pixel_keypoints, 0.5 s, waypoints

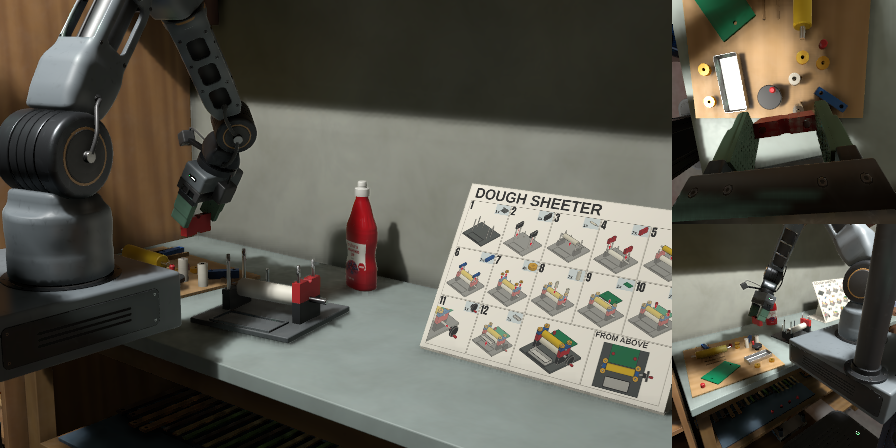R -248 -19 1636, -41 78 48, 60 -17 78, 60. Base. Camera 483, 0 -98 -22

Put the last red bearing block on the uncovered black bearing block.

R423405430382499430407488429 B500500500
